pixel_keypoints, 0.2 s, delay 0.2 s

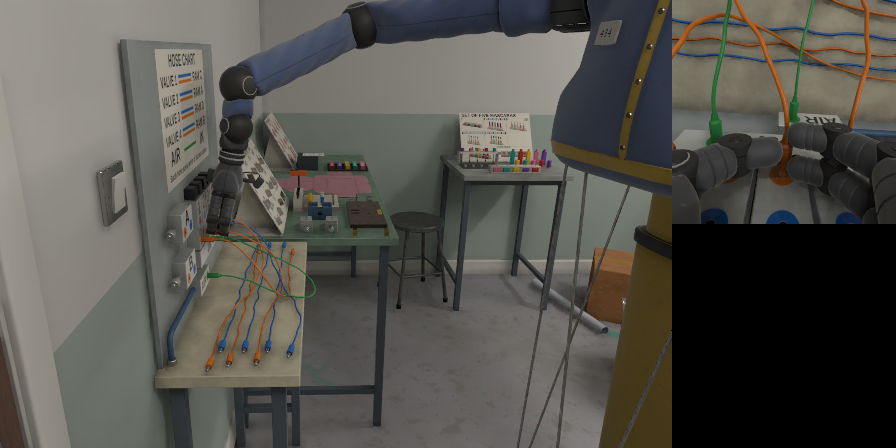R -289 19 1284, -21 94 27, 5 29 -96, 3, tips 0 -13 159, 15 12 160, -15 14 162. Base. Camera 606, 1 -95 -32

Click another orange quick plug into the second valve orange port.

R389441500382508497381511503t500518487i500486492m500481489
